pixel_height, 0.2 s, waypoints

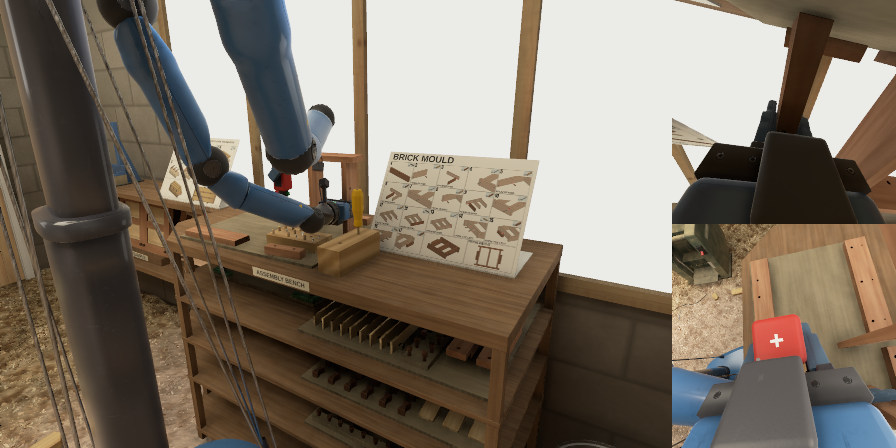R -175 235 1260, -59 72 38, 54 0 84, 46. L 41 349 1342, 55 0 84, -84 0 55, 22. Base. Camera 455, -1 30 95, 100 3 0

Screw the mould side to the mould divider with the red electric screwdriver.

R279173220500500500490 L351202104499500501478 B500500500
